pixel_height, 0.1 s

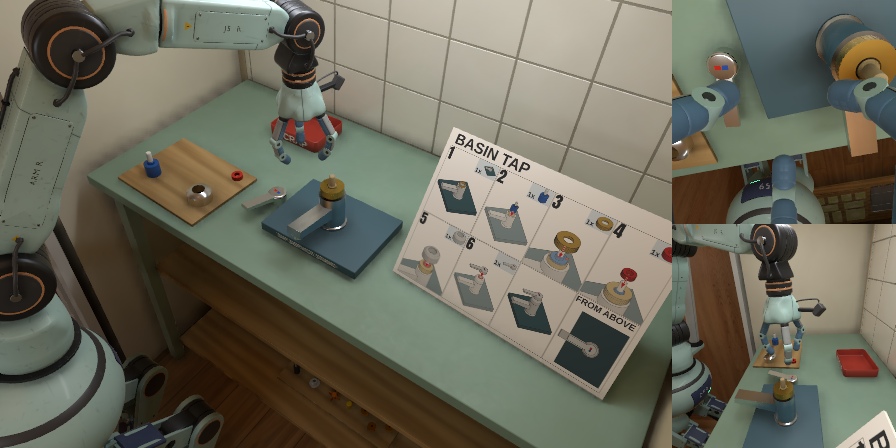R -62 644 879, 1 100 1, 17 0 -99, 63, tips 0 -40 147, 34 19 146, -34 20 147. Base. Camera 823, 0 69 72, 100 0 0

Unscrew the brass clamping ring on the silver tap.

R315153183500554500501t500500500i500500500m500501500
